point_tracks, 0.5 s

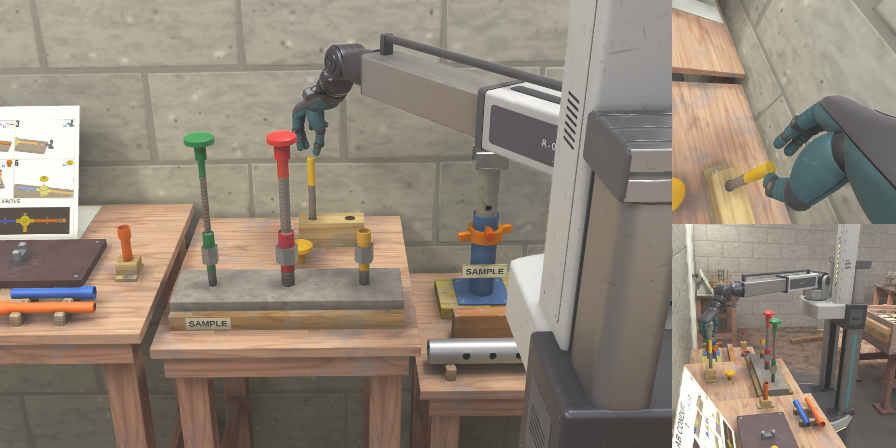R -57 -167 1696, 2 91 42, -64 -31 71, 30, tips 15 25 122, 24 70 123, 6 70 123, -9 31 78, -18 32 70. Base. Camera 1566, -2 -90 -43
0: (306.4, 91.1, 1.646)
1: (315.7, 148.4, 1.679)
2: (301.6, 142.8, 1.714)
3: (0.015, 0.025, 0.122)
4: (0.024, 0.070, 0.123)
5: (0.006, 0.070, 0.123)
6: (-0.009, 0.031, 0.078)
7: (-0.018, 0.032, 0.070)
base: (0.000, 0.000, 0.000)

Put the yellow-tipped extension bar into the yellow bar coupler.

0: (307.8, 108.8, 1.662)
1: (314.2, 164.0, 1.702)
2: (305.7, 160.4, 1.723)
3: (0.015, 0.035, 0.122)
4: (0.024, 0.059, 0.122)
5: (0.006, 0.060, 0.123)
7: (-0.018, 0.033, 0.071)
